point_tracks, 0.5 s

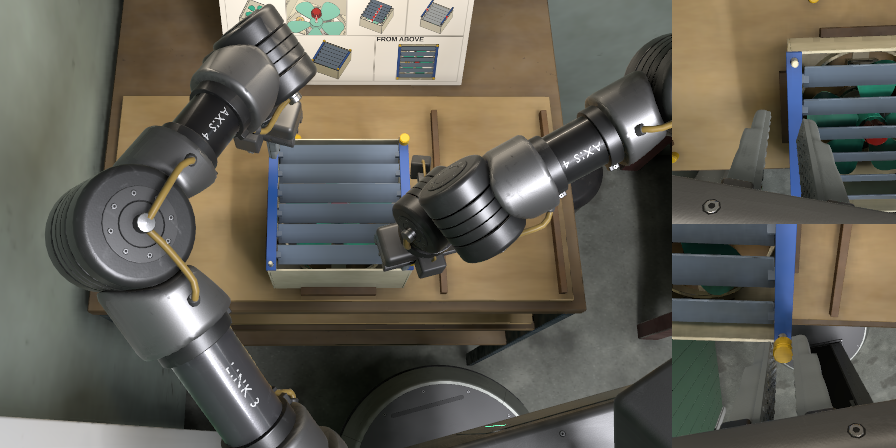R 107 49 911, -1 31 95, 96 -25 10, 14. L -104 -110 928, -2 31 95, 97 25 -6, 22. Base. Camera 1045, 1 -31 -95
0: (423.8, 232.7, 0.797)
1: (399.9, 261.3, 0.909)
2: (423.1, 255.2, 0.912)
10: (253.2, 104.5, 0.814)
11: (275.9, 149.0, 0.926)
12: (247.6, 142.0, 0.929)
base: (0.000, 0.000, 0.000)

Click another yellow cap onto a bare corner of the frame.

0: (421.5, 237.3, 0.813)
1: (402.9, 263.6, 0.926)
2: (416.3, 260.0, 0.928)
10: (253.3, 104.7, 0.814)
11: (276.1, 149.1, 0.926)
12: (247.8, 142.0, 0.929)
